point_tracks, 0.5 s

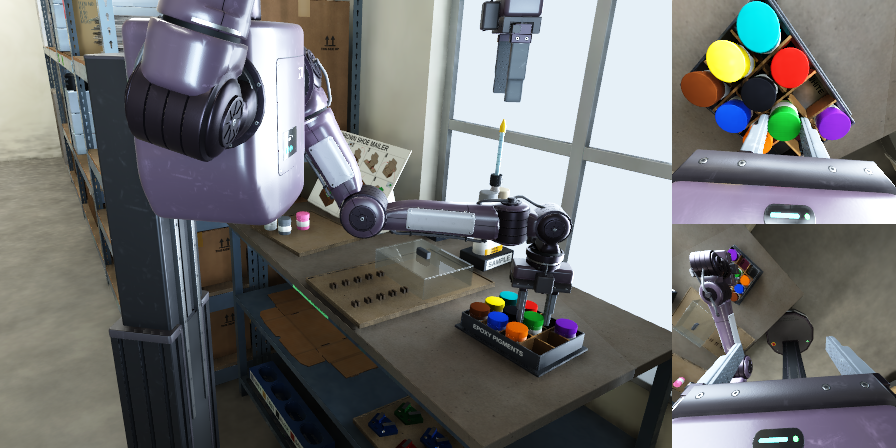R 242 -192 722, -2 94 35, -16 34 -93, 110. L 410 193 1055, -2 94 35, 98 9 -17, 41. Base. Camera 608, 1 -94 -35
0: (517.5, -4.6, 0.681)
1: (499.3, 83.8, 0.782)
2: (512.9, 92.2, 0.662)
10: (541.6, 263.4, 1.014)
11: (547.5, 317.7, 1.050)
12: (516.9, 314.2, 1.061)
base: (0.000, 0.000, 0.000)

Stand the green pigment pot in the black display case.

0: (517.2, -4.9, 0.680)
1: (499.0, 83.6, 0.782)
2: (512.6, 92.0, 0.662)
10: (540.7, 268.2, 1.017)
11: (550.5, 322.6, 1.052)
12: (512.5, 318.3, 1.065)
